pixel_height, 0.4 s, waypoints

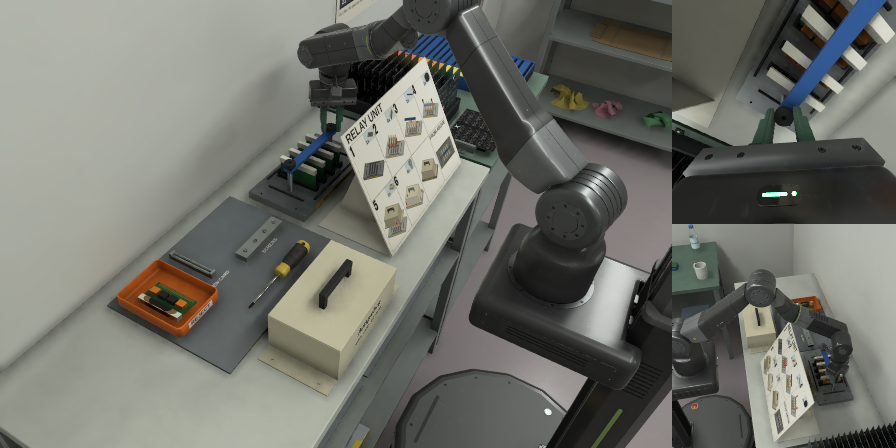R 30 828 1265, 0 100 -1, -99 0 -16, 26. Base. Camera 934, 4 68 74, 100 -5 0

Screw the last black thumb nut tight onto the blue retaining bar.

R330125106501604500474 B500500500
